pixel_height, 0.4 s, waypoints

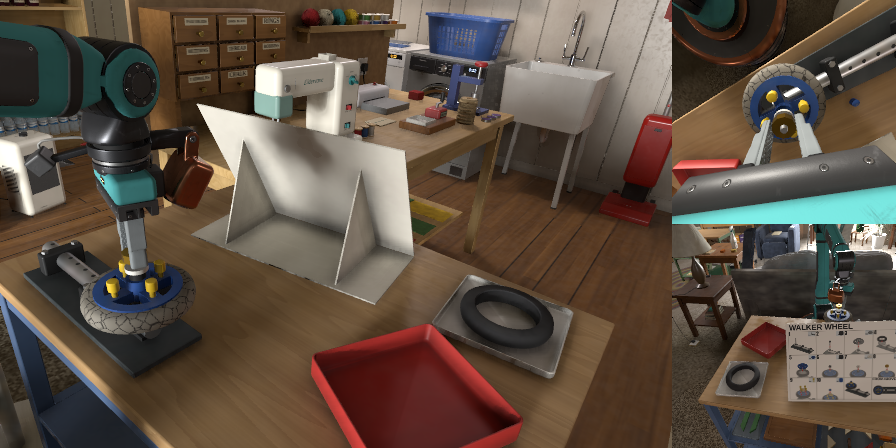R -245 339 549, 0 100 -1, -59 1 81, 31. Camera 488, 3 45 89, 100 -7 0

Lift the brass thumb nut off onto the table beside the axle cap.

R133251150499383501469
